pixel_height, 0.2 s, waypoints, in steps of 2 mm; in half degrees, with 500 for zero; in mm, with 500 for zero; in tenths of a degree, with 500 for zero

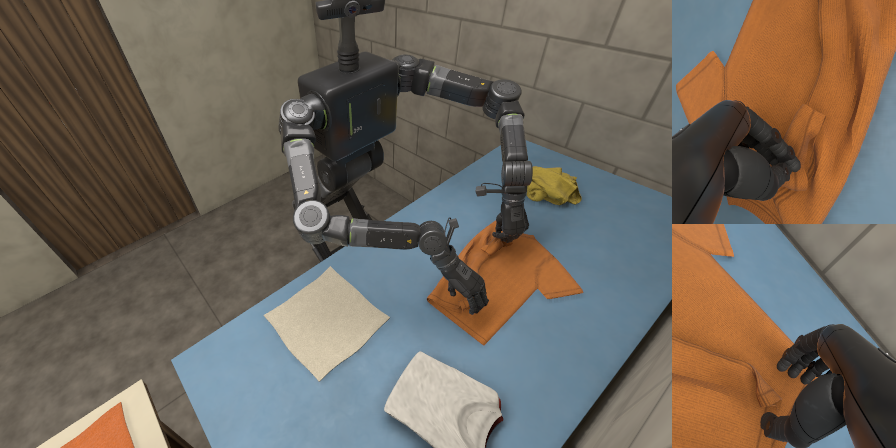R 273 864 583, 2 100 -1, 81 -2 -58, 47, tips 15 16 124, 21 77 126, 4 78 125, -13 78 122, -27 80 109. L 431 861 810, -7 91 41, -17 -42 89, 0, tips 11 -48 121, 22 -46 123, 3 -54 127, -12 -51 122, -28 -53 109. Base. Camera 1712, -6 69 72, 100 9 0

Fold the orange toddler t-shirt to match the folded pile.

R464297422499503500499t500500500i500500500m500500500r500500500l500500500 L496233426497500499500t503503501i501497502m500504498r500500500l500500500 B500500500
